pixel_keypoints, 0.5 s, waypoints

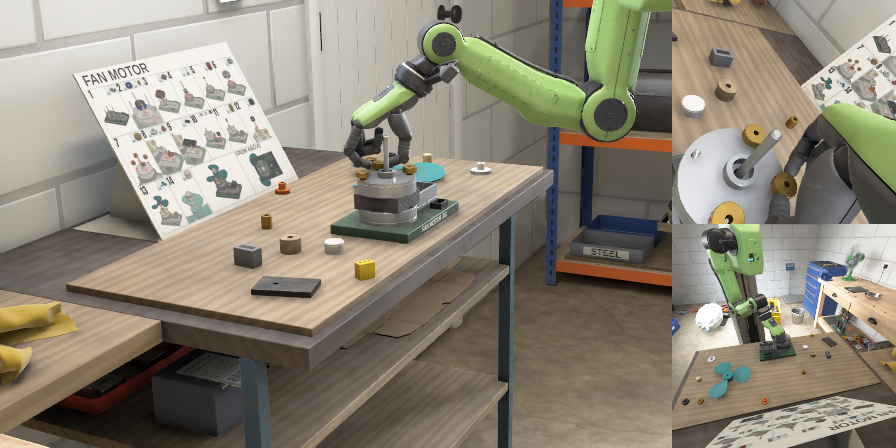R 67 -86 1634, 3 96 29, -99 6 -8, 10, tips 19 29 107, 18 64 108, 6 44 70, -10 42 62. Base. Camera 491, -4 -96 -29

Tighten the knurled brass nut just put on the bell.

R539307500548417500533419500t486502500i513497500m500500499r500500499 B500500500
